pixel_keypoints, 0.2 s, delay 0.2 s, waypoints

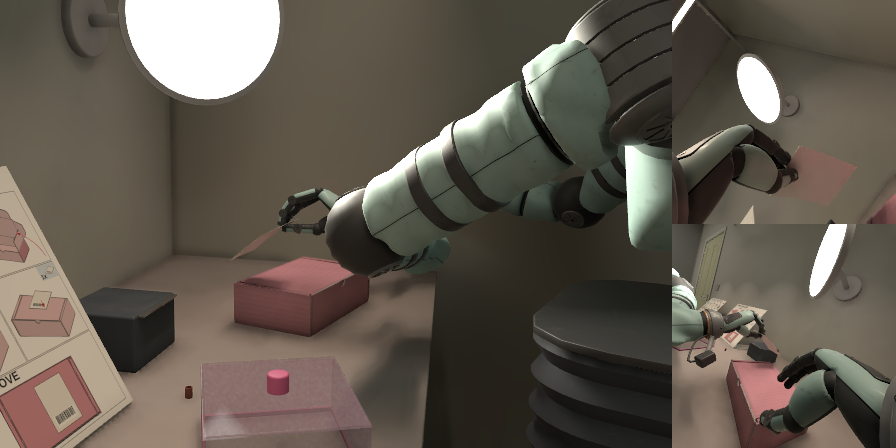R 69 7 1180, -21 86 -47, -88 -38 -29, 40, tips 12 13 105, 18 65 105, 4 66 105. L -74 0 1005, -92 36 15, 36 93 -1, 0, tips 13 -35 104, 17 -44 105, 3 -45 105. Base. Camera 1120, 3 -98 -17

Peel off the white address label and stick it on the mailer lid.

R534409487536508511511495503t500500500i500500500m500500500 L539451537470502537465485537t499493497i500506498m500503499 B500500500
